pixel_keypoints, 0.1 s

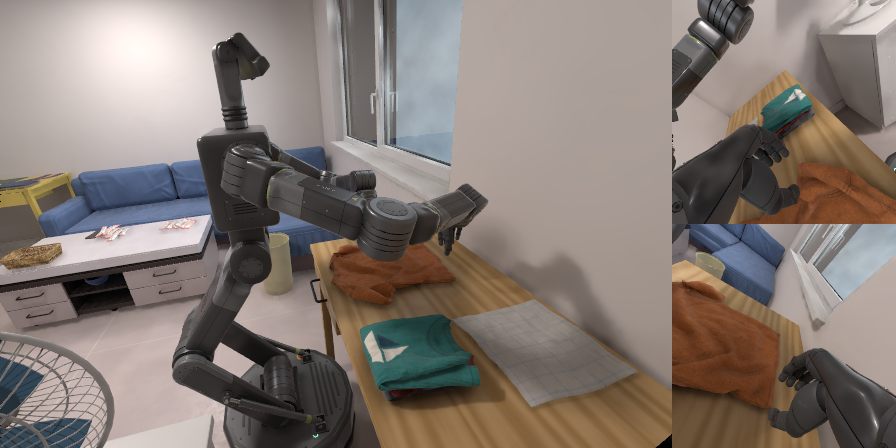R 335 69 936, 8 88 46, 9 -47 88, 39, tips 15 20 124, 21 74 125, 4 74 125, -12 74 121, -27 76 109. L 109 81 929, 9 94 33, -23 -30 93, 41, tips 15 -19 124, 21 -75 125, 4 -75 125, -13 -76 122, -27 -77 109. Base. Camera 1362, -7 -92 -39

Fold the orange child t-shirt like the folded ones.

R615476509614537506608522507t500500500i500500500m500500500r500500500l500500500 L534487476533539475538549482t500500500i500500500m500500500r500500500l500500500 B500500500
